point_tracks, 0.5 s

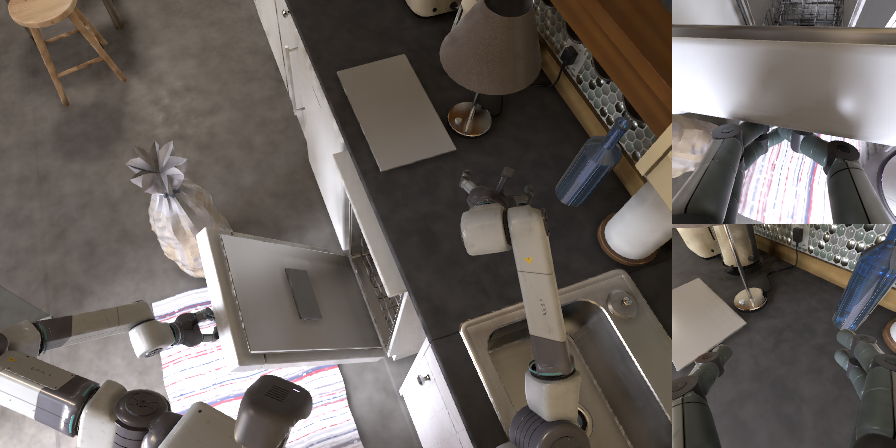R 337 -82 1080, 35 -40 85, 91 36 -21, 108, tips 0 -63 145, 12 62 147, -12 62 147. L -333 282 1476, 57 -3 82, 46 84 -28, 0, tips 0 2 142, 12 -4 146, -12 -5 146. Camera 1991, -2 -46 -89
0: (490.3, 205.3, 0.978)
1: (466.4, 173.6, 1.093)
2: (525.9, 194.5, 1.066)
3: (0.000, -0.063, 0.145)
4: (0.012, 0.062, 0.147)
5: (-0.012, 0.062, 0.147)
10: (184.9, 329.8, 1.378)
11: (220.1, 324.4, 1.474)
12: (217.4, 318.2, 1.479)
13: (0.000, 0.002, 0.142)
14: (0.012, -0.004, 0.146)
15: (-0.012, -0.005, 0.146)

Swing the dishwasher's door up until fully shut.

0: (490.4, 205.3, 0.978)
1: (466.4, 173.6, 1.093)
2: (526.0, 194.6, 1.066)
10: (212.5, 310.7, 1.326)
11: (247.4, 306.4, 1.421)
12: (244.5, 299.9, 1.427)
13: (0.000, 0.004, 0.143)
14: (0.012, -0.007, 0.146)
15: (-0.012, -0.007, 0.147)
